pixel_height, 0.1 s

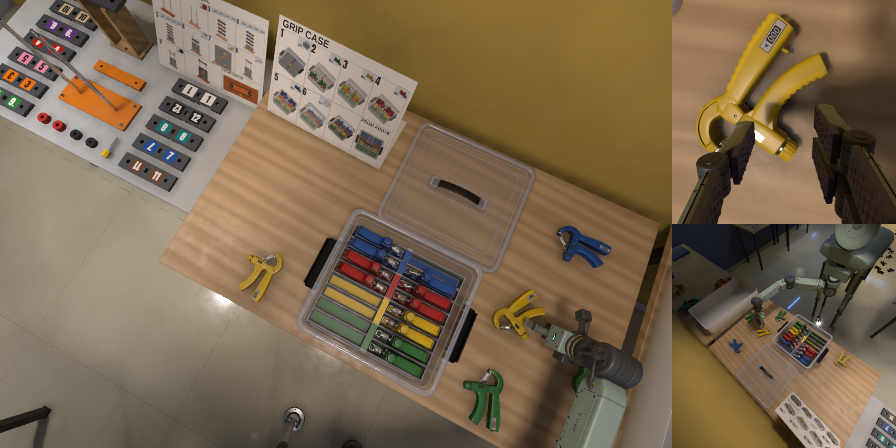R 537 1011 -30, -4 97 26, 92 13 -36, 43. Base. Camera 1090, 0 97 24, 100 0 0

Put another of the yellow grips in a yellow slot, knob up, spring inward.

R542334081518470500493 B500500500
